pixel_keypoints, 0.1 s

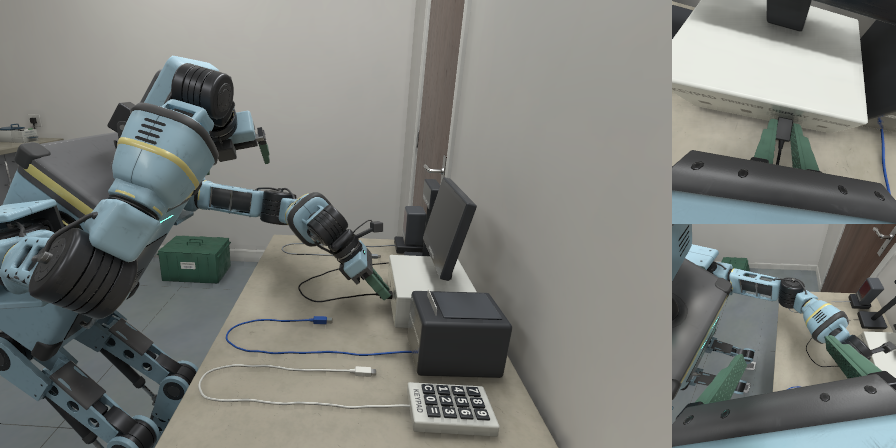R -200 -123 817, 1 38 92, 98 -20 7, 110. L 113 158 965, 63 74 22, -6 32 -94, 20. Base. Camera 506, 3 -95 -33

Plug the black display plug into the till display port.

R383353500 L518545502549603511549596492 B500500500
